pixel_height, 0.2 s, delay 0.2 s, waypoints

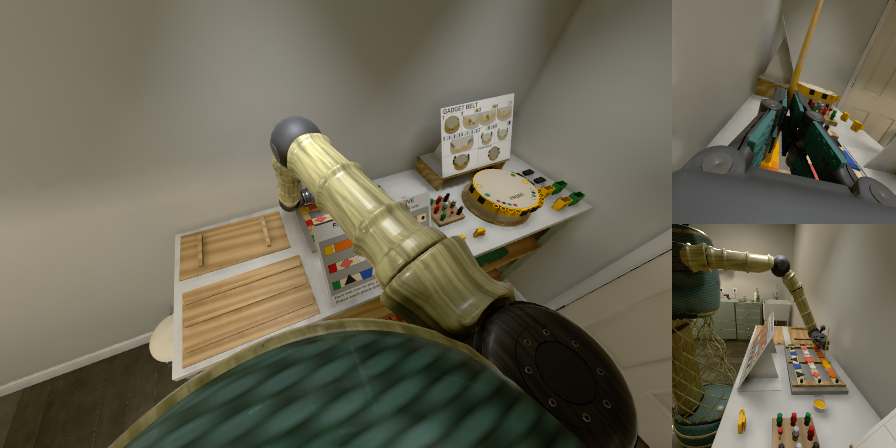R 22 687 804, 92 -8 37, 37 0 -93, 7. Base. Head -27 50. Camera 818, 0 76 65, 100 0 0

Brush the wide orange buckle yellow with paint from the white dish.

R337180147499500500493 B500500500
